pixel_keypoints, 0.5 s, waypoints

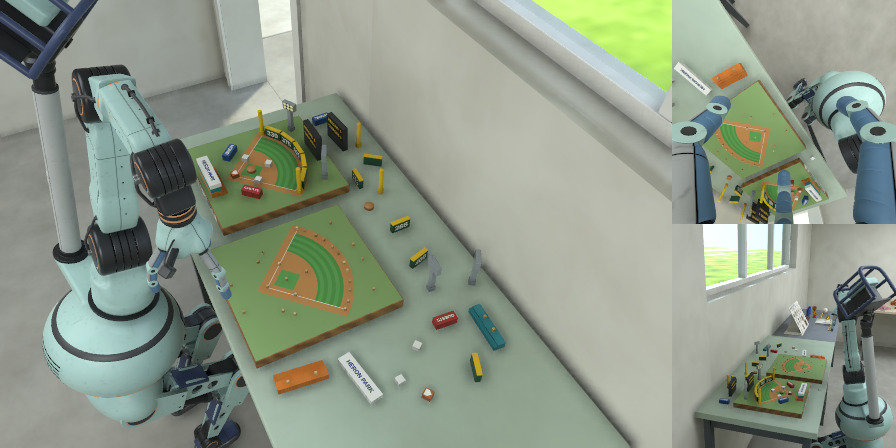R -253 87 1086, 1 68 74, -81 -43 40, 130, tips 0 -74 148, 63 36 148, -63 36 148. Base. Camera 1154, -1 -68 -74

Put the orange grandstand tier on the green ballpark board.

R372518486428575524337593452t500495499i505503499m495503499
